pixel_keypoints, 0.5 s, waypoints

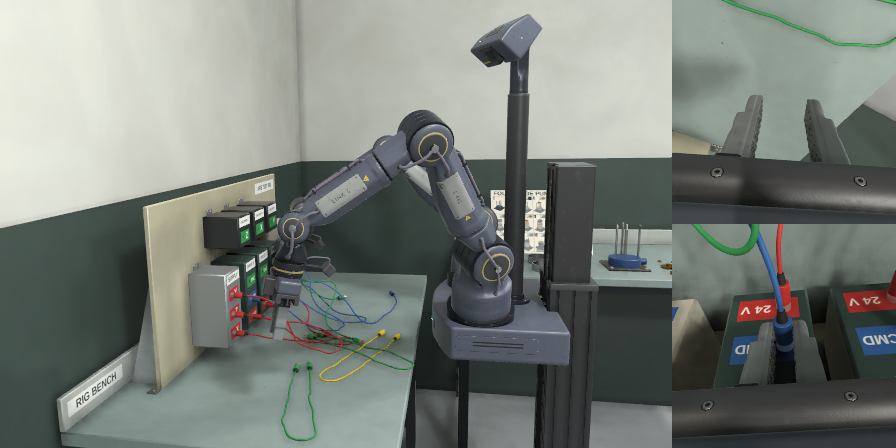R -175 163 1759, -32 92 22, -19 17 -97, 14. L -124 223 1173, -19 97 12, 23 16 -96, 34. Base. Camera 574, -2 -99 -16

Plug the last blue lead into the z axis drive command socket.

R454524501443575497441577504 L450576501441665500438652500
